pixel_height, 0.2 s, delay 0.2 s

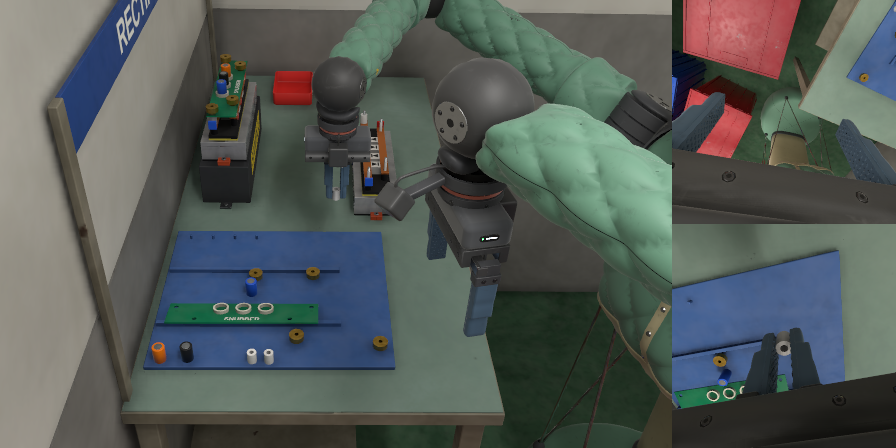R 13 729 1051, -1 100 0, 100 1 3, 13. L 135 507 560, 0 100 0, -21 0 98, 110. Base. Camera 876, 1 61 79, 100 -2 0

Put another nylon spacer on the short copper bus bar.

R353154148501501499487 L453283368 B500500500
